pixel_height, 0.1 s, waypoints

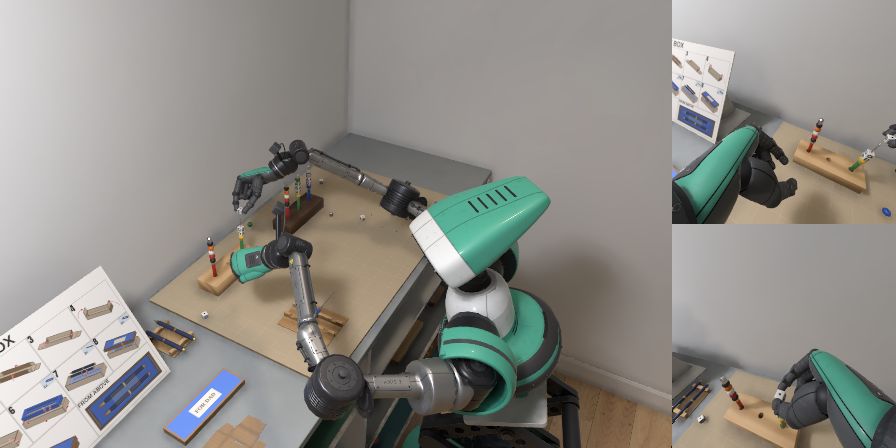R -255 906 1331, -31 72 -61, -89 -1 45, 3, tips 16 33 124, 16 59 126, 6 44 67, -10 41 60, -21 41 55. L -213 929 1117, -12 76 64, 98 -3 21, 12, tips 15 -28 125, 15 -65 126, 6 -44 74, -10 -40 66, -22 -39 59. Base. Camera 1092, 0 58 81, 100 -1 0

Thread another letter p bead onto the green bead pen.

R240218154500496500497t501504499i501495499m500500500r500500500l500500500 L246263163500501501501t500500500i500500500m500500500r500500500l500500500 B500500500
